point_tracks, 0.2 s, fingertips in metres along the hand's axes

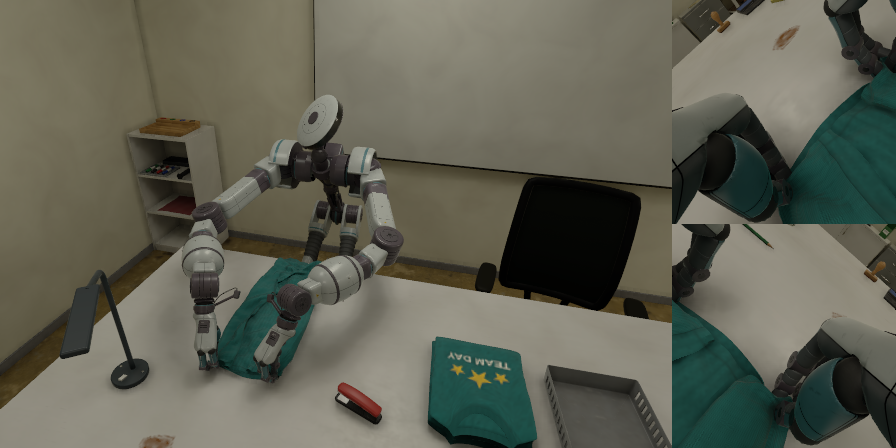R -396 444 1307, -2 85 53, 3 53 -84, 0, tips 21 55 150, 32 68 154, 6 66 152. L -202 465 1272, 2 85 53, 53 -46 71, 0, tips 18 -52 151, 24 -70 155, 5 -64 152. Base. Camera 1051, 1 -87 -49
0: (206.8, 334.5, 1.243)
1: (213.2, 357.9, 1.316)
2: (211.8, 363.0, 1.299)
3 thumb: (0.021, 0.055, 0.150)
4 index: (0.032, 0.068, 0.154)
5 middle: (0.006, 0.066, 0.152)
10: (266.6, 344.6, 1.208)
11: (272.9, 368.7, 1.279)
12: (268.8, 373.2, 1.265)
13 thumb: (0.018, -0.052, 0.151)
14 index: (0.024, -0.070, 0.155)
15 middle: (0.005, -0.064, 0.152)
base: (0.000, 0.000, 0.000)

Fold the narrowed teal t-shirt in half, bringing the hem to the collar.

3 thumb: (0.025, 0.079, 0.139)
4 index: (0.029, 0.049, 0.145)
5 middle: (0.007, 0.060, 0.149)
10: (266.6, 344.8, 1.208)
11: (272.9, 368.9, 1.279)
12: (268.8, 373.4, 1.265)
13 thumb: (0.025, -0.079, 0.139)
14 index: (0.029, -0.045, 0.144)
15 middle: (0.007, -0.058, 0.149)
